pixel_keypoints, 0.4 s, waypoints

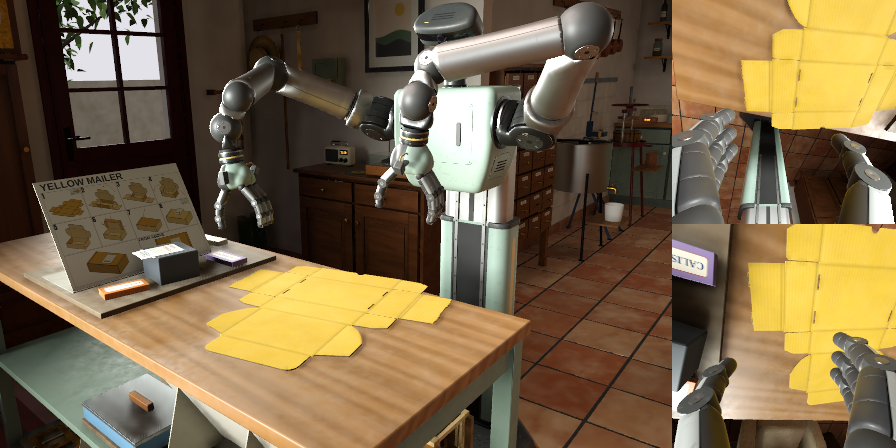R -232 -7 1377, 15 97 16, 91 -8 -40, 110, tips 0 -65 146, 23 63 147, 0 63 147, -23 63 147. L 157 -37 1212, -4 91 42, -87 -24 43, 110, tips 0 65 145, 23 -63 147, 0 -63 147, -23 -63 147. Base. Camera 510, -3 -97 -25

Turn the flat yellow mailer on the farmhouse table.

R405437530399512505437497536t500511500i500482499m500482499r500482499 L571437478538500476583517507t500490500i500518500m500518500r500518500 B500500500
